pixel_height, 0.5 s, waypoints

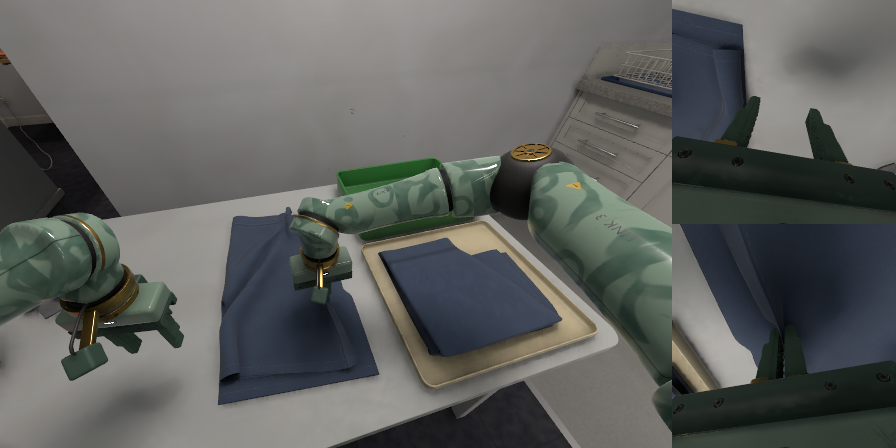R -28 491 316, 0 100 0, -97 0 -26, 4. L -284 414 185, 0 100 1, -99 0 -13, 54. Base. Head -15 42. Camera 526, 0 67 74, 100 0 0

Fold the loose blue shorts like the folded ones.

R332297042500500500502 L154340112 B500500500
